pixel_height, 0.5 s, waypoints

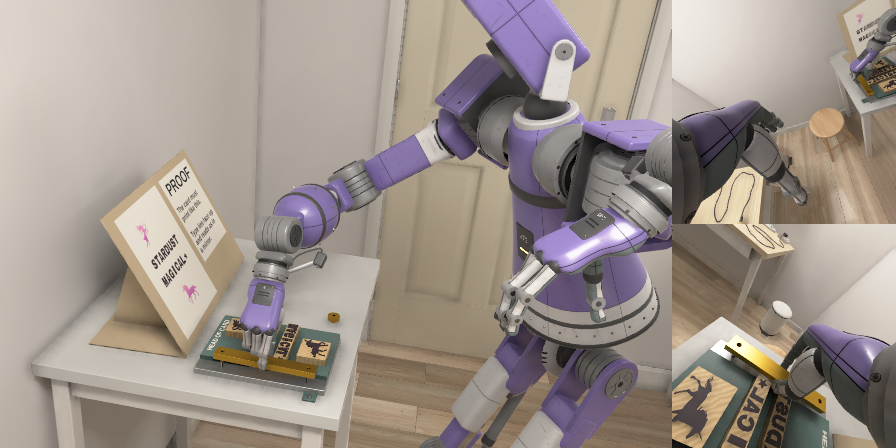R -72 699 975, -2 100 0, -17 0 -98, 8, tips 17 31 124, 16 64 125, 6 45 63, -10 43 56. L 282 384 657, 0 100 0, 99 0 15, 96, tips 15 12 123, 21 -106 124, 4 -106 125, -13 -107 122. Base. Camera 747, 3 40 91, 100 -8 0

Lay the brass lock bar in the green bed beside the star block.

R265357048500498500492t500517495i502482494m500500500r500500500 L551312363500500500500i500500500m500500500 B500500500
